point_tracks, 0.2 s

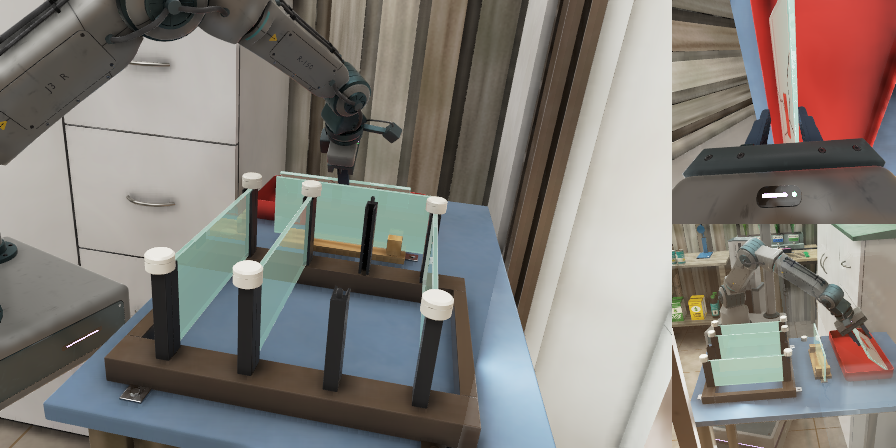R 20 -96 1040, 3 56 83, -18 82 -54, 39. Camera 375, 8 -92 -37
0: (344.2, 132.7, 0.941)
1: (347.7, 163.8, 1.056)
2: (342.6, 186.5, 1.024)

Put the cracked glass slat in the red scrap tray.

0: (343.7, 137.4, 0.942)
1: (348.0, 164.2, 1.063)
2: (341.1, 194.8, 1.020)
